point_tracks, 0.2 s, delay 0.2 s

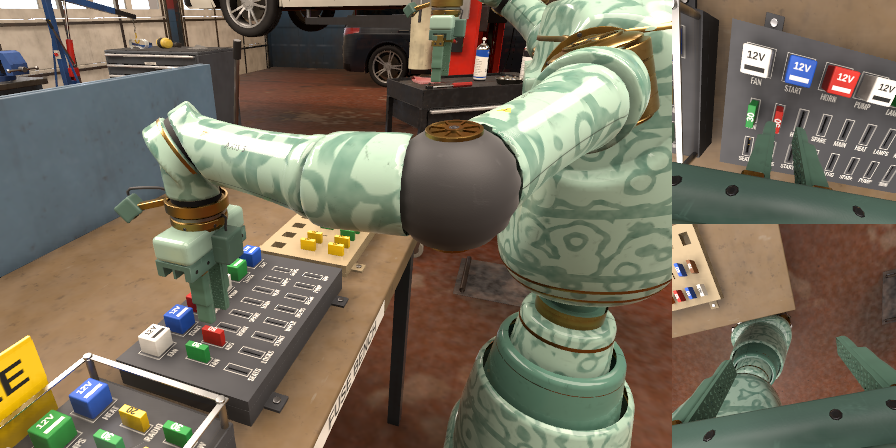R 241 -347 1014, 1 90 43, 36 -41 84, 110. L -156 104 560, 1 90 43, 36 -41 84, 20. Base. Camera 427, -1 -90 -43
0: (444.4, 14.6, 0.962)
1: (434.6, 75.7, 0.959)
2: (443.6, 69.0, 1.069)
10: (199.2, 219.8, 0.508)
11: (221.6, 296.5, 0.577)
12: (203.1, 314.1, 0.543)
base: (0.000, 0.000, 0.000)

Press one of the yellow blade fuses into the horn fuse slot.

0: (444.3, 14.7, 0.963)
1: (434.6, 75.8, 0.960)
2: (443.6, 69.1, 1.069)
10: (237.2, 184.9, 0.574)
11: (253.5, 257.5, 0.642)
12: (238.7, 271.1, 0.609)
